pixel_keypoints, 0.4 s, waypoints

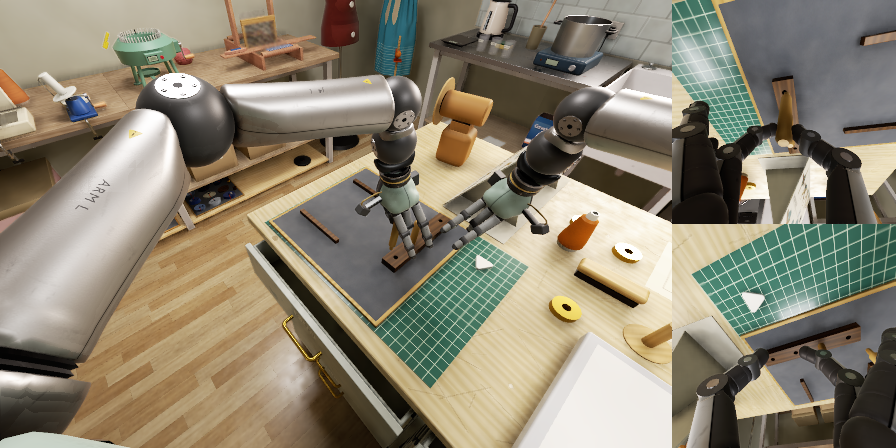R 346 5 683, -8 55 83, -91 30 -29, 34, tips 0 -27 145, 23 102 129, 0 25 147, -23 101 131. L 143 -2 680, 19 60 78, -46 -64 61, 11, tips 0 16 144, 23 -87 141, 0 -13 146, -23 -85 141. Base. Head 8 46. Camera 674, 0 -69 -72

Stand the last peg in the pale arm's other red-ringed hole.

R631439536619486525601488541t500500500i500500500m500500500r500502498 L537418384539476398545485407t500472485i500504502m500543470r500507503 B500500500
